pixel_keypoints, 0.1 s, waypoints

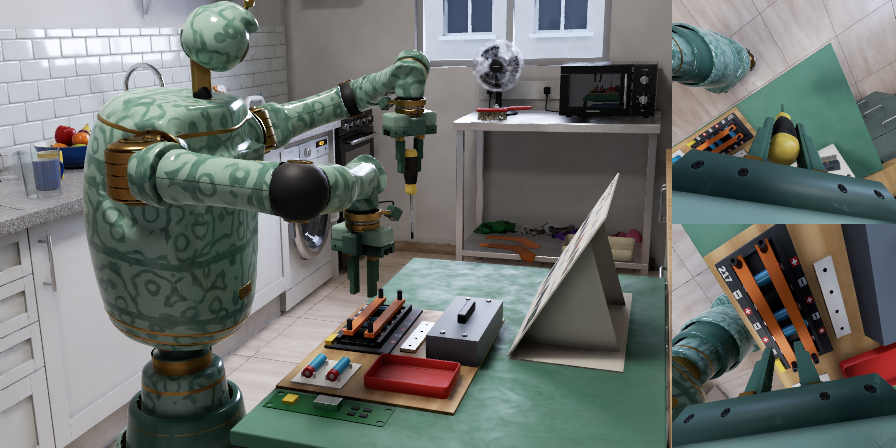R 52 122 1468, 2 97 23, 82 11 -56, 28. L 163 -127 1732, 2 96 29, 92 -13 37, 29. Base. Camera 568, -3 -97 -24

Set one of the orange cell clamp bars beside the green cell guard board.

R529500525519587523541592527 L573333499579412499564414501 B500500500
